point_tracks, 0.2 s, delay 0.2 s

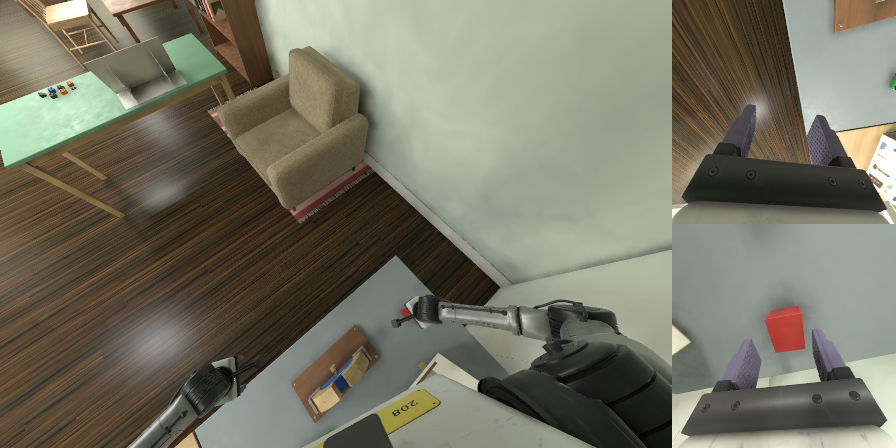R 297 343 864, 0 41 91, -53 -77 35, 64. L -290 440 657, 0 41 91, 26 88 -40, 64. Base. Camera 1008, 0 -41 -91
0: (423.2, 310.2, 0.755)
1: (419.2, 322.1, 0.849)
2: (404.9, 302.2, 0.879)
10: (216.3, 382.6, 0.548)
11: (237.4, 389.8, 0.640)
12: (234.9, 356.8, 0.674)
base: (0.000, 0.000, 0.000)

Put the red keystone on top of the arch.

0: (417.6, 310.3, 0.797)
1: (411.2, 316.9, 0.899)
2: (404.1, 307.0, 0.914)
10: (216.0, 382.7, 0.547)
11: (237.1, 389.9, 0.640)
12: (234.7, 356.9, 0.673)
base: (0.000, 0.000, 0.001)
